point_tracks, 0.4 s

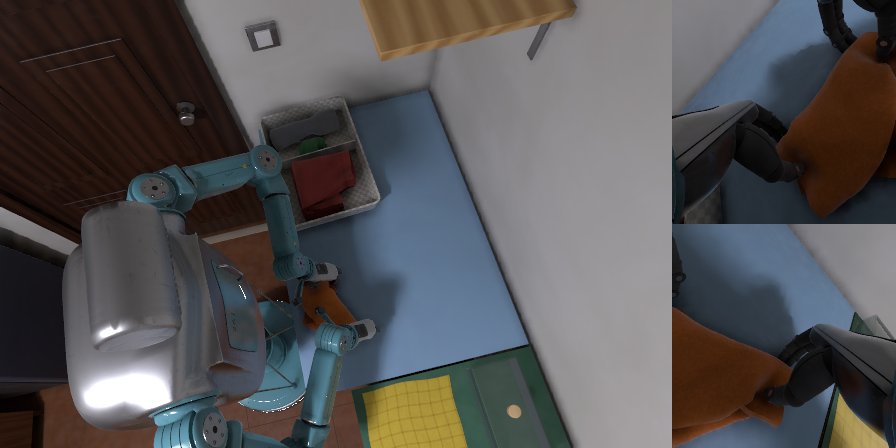R 60 322 1179, -13 42 90, 94 -24 25, 46, tips 15 16 124, 21 77 125, 4 77 125. L -41 182 1244, -12 43 89, -94 24 -25, 45, tips 15 -17 124, 21 -77 126, 4 -77 126. Base. Camera 2044, -7 -37 -93
0: (363.5, 325.0, 1.071)
1: (345.1, 336.5, 1.171)
2: (366.1, 329.6, 1.187)
3: (0.015, 0.016, 0.124)
4: (0.021, 0.077, 0.125)
5: (0.004, 0.077, 0.125)
10: (325.6, 269.2, 1.136)
11: (311.5, 284.8, 1.236)
12: (331.6, 279.0, 1.252)
13: (0.015, -0.017, 0.124)
14: (0.021, -0.077, 0.126)
15: (0.004, -0.077, 0.126)
base: (0.000, 0.000, 0.000)

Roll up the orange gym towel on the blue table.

0: (363.4, 325.1, 1.072)
1: (345.1, 336.5, 1.172)
2: (365.7, 329.8, 1.188)
3: (0.015, 0.018, 0.124)
4: (0.021, 0.075, 0.125)
5: (0.004, 0.075, 0.125)
10: (325.4, 269.5, 1.138)
11: (311.5, 285.0, 1.238)
12: (331.1, 279.3, 1.253)
13: (0.015, -0.019, 0.124)
14: (0.021, -0.074, 0.126)
15: (0.004, -0.075, 0.126)
